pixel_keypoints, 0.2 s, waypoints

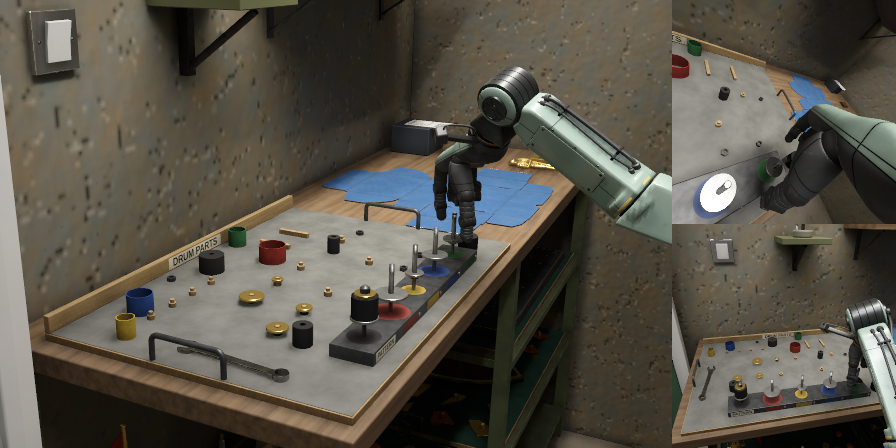R 197 -5 1386, -2 95 32, -25 -31 92, 62, tips 20 0 149, 19 111 150, 8 52 90, -13 48 80. Base. Camera 514, 1 -95 -31

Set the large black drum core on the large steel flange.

R603362492609476496592460487t500510500i500489500m500500499r500501500 B500500500
